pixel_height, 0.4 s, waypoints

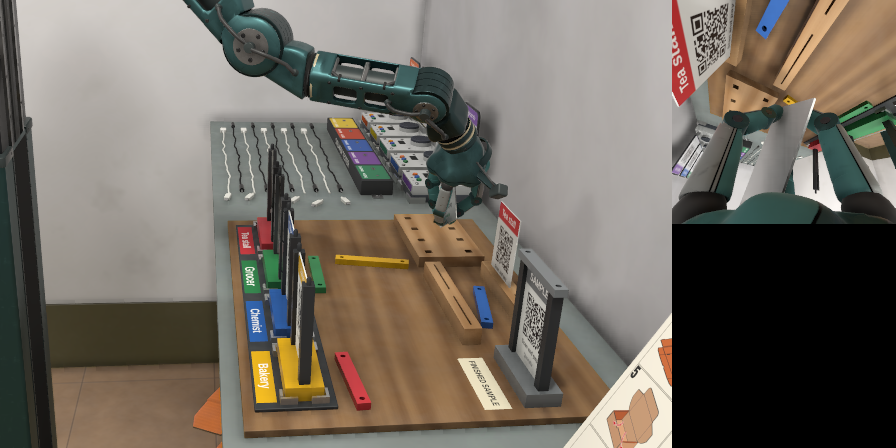R 202 489 1315, -8 94 34, -99 -4 -12, 0, tips 0 -10 152, 5 3 151, -6 3 152. Base. Camera 633, 2 36 93, 100 -5 0

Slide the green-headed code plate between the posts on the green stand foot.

R441238102500500500508t500516490i482490487m519489486 B500500500
